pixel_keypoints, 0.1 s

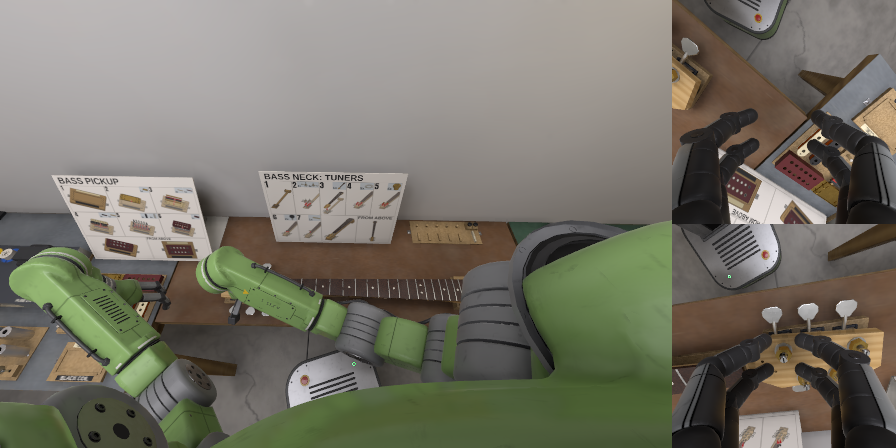R -222 209 706, 1 47 88, -99 -12 8, 23, tips 19 -20 147, 18 19 146, -18 20 146, -18 -20 147. L -492 225 635, 0 54 84, -78 53 -34, 55, tips 19 36 147, 18 -36 147, -18 -36 147, -18 35 147. Base. Head -16 57. Camera 791, 0 -54 -84

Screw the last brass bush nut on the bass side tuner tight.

R415588503434599512416608494t500500500i500500500m500500500r500500500 L277606500300638502326614498i500500500m500500500r500500500 B500500500
